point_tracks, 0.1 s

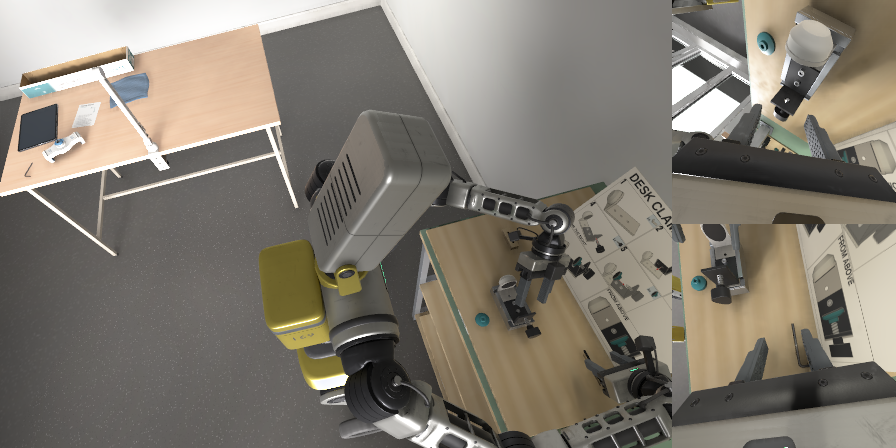R 589 303 898, 2 -3 100, 95 -31 -3, 48. L 471 181 982, -10 92 37, 93 -5 36, 60. Base. Camera 1106, -11 -50 -86
0: (642.4, 383.6, 0.778)
1: (587.5, 365.2, 0.899)
2: (617.2, 355.8, 0.897)
10: (544.7, 253.5, 0.938)
11: (543.0, 296.3, 0.997)
12: (517.6, 300.0, 0.968)
base: (0.000, 0.000, 0.000)

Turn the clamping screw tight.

0: (628.1, 383.8, 0.759)
1: (574.6, 355.2, 0.880)
2: (605.6, 344.2, 0.873)
10: (529.7, 237.5, 0.937)
11: (534.8, 277.0, 1.002)
12: (506.1, 283.0, 0.986)
base: (0.000, 0.000, 0.001)
